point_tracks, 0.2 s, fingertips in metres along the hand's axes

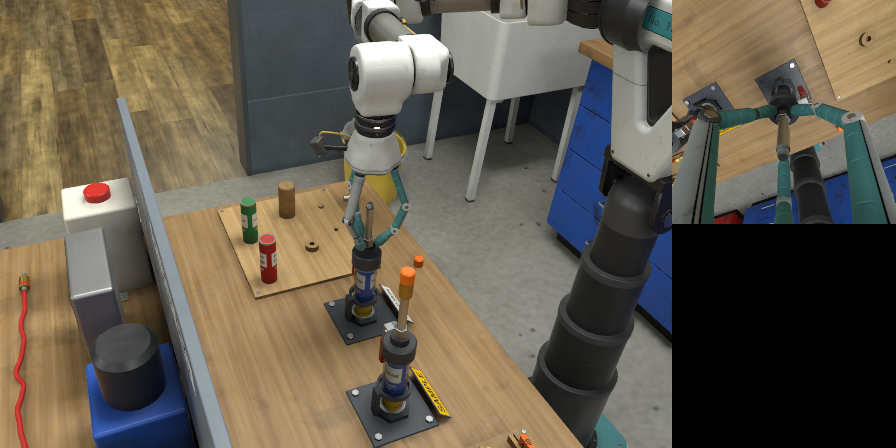R 52 24 1026, -2 80 59, 56 -48 67, 21, tips 0 -17 199, 15 8 199, -15 9 199. Base. Camera 804, 2 -80 -60
0: (370.4, 176.2, 0.955)
1: (359.5, 244.1, 1.012)
2: (372.9, 231.7, 1.040)
3 thumb: (0.000, -0.017, 0.199)
4 index: (0.015, 0.008, 0.199)
5 middle: (-0.015, 0.009, 0.199)
base: (0.000, 0.000, 0.000)

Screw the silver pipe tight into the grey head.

0: (370.1, 176.3, 0.955)
1: (361.6, 243.6, 1.013)
2: (370.6, 232.4, 1.038)
3 thumb: (0.000, -0.014, 0.199)
4 index: (0.011, 0.006, 0.199)
5 middle: (-0.011, 0.007, 0.199)
